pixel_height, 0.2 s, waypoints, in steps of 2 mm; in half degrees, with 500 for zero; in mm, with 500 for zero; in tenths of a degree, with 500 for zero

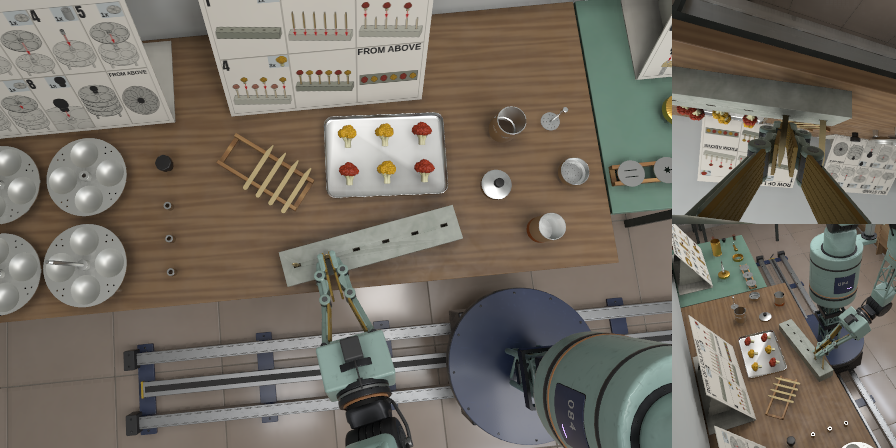R -15 909 40, -24 42 87, -96 0 -26, 9. Base. Camera 1807, 0 99 13, 100 0 0

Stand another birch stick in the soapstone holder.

R328265449500500500515
